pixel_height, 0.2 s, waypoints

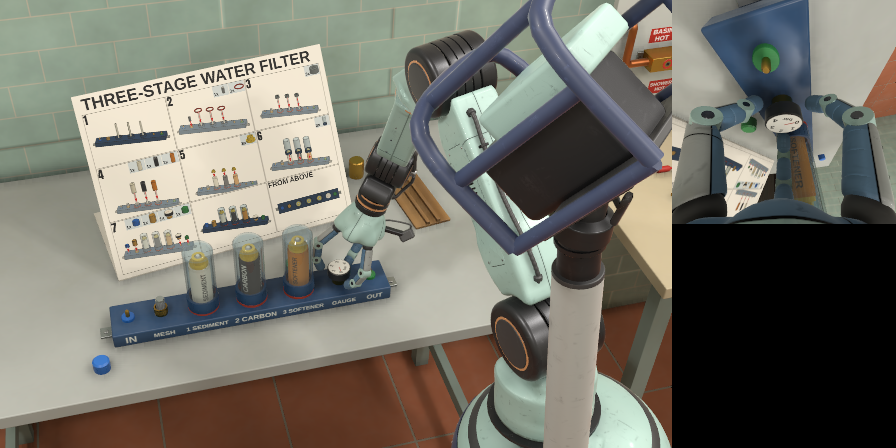R 14 1204 1265, -35 93 -10, -44 -26 -86, 55, tips 0 -35 147, 31 18 147, -31 18 146. Base. Camera 1266, 0 65 76, 100 -1 0

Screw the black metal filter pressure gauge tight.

R339268062500500500501t500499500i500500500m499500500
